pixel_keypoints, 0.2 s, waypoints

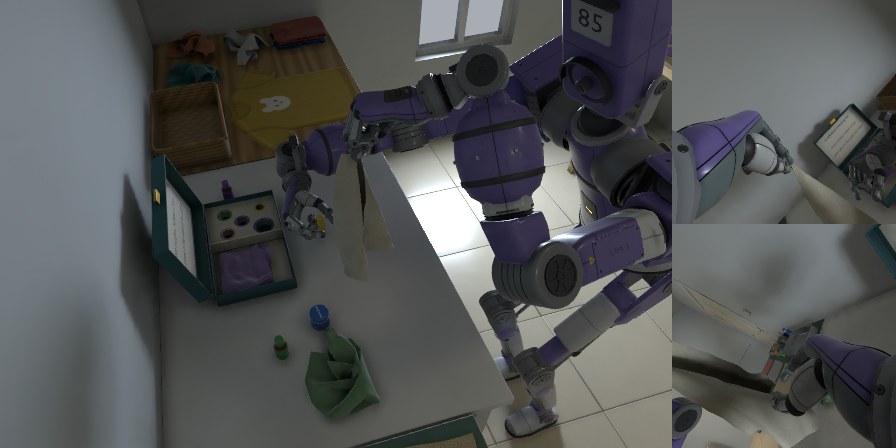R -21 4 1013, 77 44 -47, -62 69 -38, 12, tips 15 28 125, 15 66 126, 7 43 74, -10 40 66. L 30 -115 799, -38 68 63, 92 31 23, 0, tips 11 -44 125, 20 -50 125, 6 -45 63, -10 -43 56. Base. Camera 971, -5 -69 -72

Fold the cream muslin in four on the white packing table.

R449478479497510477489525479t500501500i500499499m500500500r500500500 L552294500t505486495i499514494m500500500r500500500 B501500500
